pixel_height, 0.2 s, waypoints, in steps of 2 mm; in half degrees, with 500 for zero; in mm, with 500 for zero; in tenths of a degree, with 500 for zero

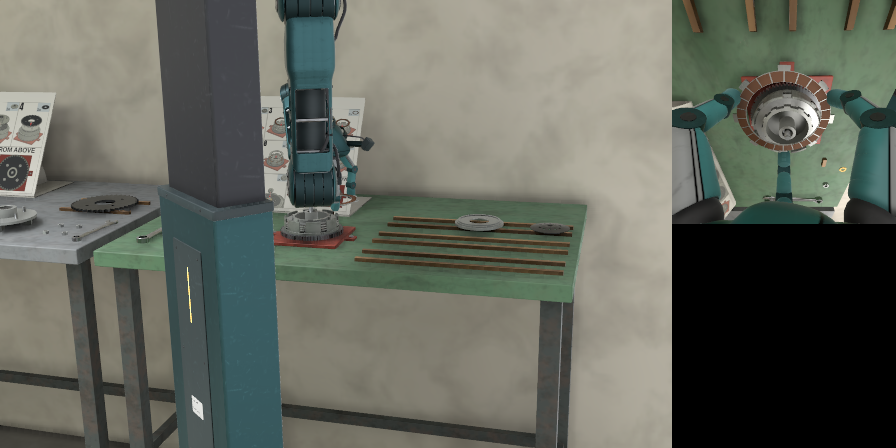R -27 462 1922, 1 100 0, -74 1 -67, 107, tips 0 -63 153, 54 31 152, -52 30 153. Base. Camera 1404, -1 26 96, 100 3 0

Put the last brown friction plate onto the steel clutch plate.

R314197470500499501485t500508500i486492500m515492500 B500500500
